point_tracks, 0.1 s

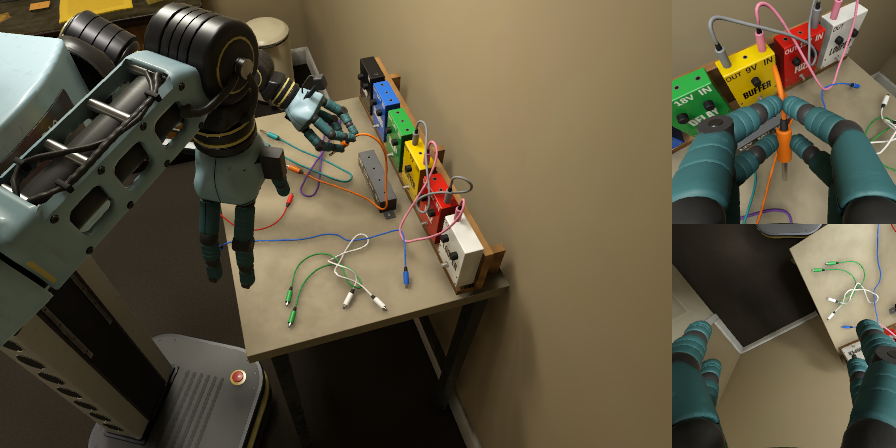R -97 2 570, 4 62 78, 23 -77 60, 112, tips 19 -66 131, 19 66 131, -19 66 131, -19 -66 131. L 19 -175 1020, 79 54 29, -31 76 -57, 0, tips 18 6 132, 19 -9 132, -19 -12 131, -19 12 131. Base. Camera 888, -4 -62 -78
0: (228.1, 146.9, 0.476)
1: (229.2, 272.5, 0.530)
2: (267.6, 183.6, 0.610)
3: (0.019, -0.066, 0.131)
4: (0.019, 0.066, 0.131)
5: (-0.019, 0.066, 0.131)
6: (-0.019, -0.066, 0.131)
10: (296.4, 102.0, 0.986)
11: (342.8, 140.7, 1.015)
12: (345.7, 134.2, 1.026)
13: (0.018, 0.006, 0.132)
14: (0.019, -0.009, 0.132)
15: (-0.019, -0.012, 0.131)
16: (-0.019, 0.012, 0.131)
base: (0.000, 0.000, 0.000)

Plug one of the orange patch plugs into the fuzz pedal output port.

0: (228.2, 146.9, 0.477)
1: (229.3, 272.5, 0.531)
2: (267.6, 183.5, 0.610)
10: (315.9, 112.8, 0.974)
11: (370.4, 141.4, 0.985)
12: (372.4, 134.5, 0.996)
13: (0.018, -0.012, 0.122)
14: (0.019, 0.017, 0.117)
15: (-0.019, 0.010, 0.120)
16: (-0.019, -0.010, 0.120)
